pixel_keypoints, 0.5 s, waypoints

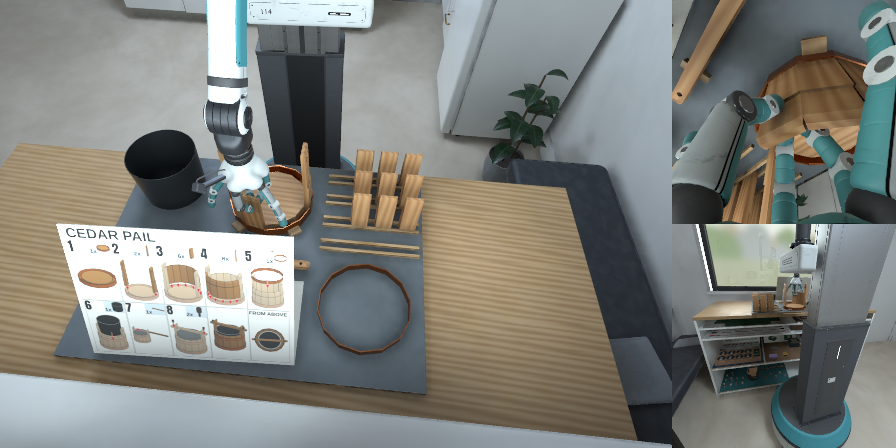R -195 -49 934, 0 59 81, 30 -77 56, 11, tips 0 -14 148, 89 -29 145, 8 11 146, -7 11 146, -89 -29 145. Base. Camera 1704, 2 -56 -83

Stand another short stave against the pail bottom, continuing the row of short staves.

R405408490410476485419452496t500489498i512496493m506508500r493508500l487496493
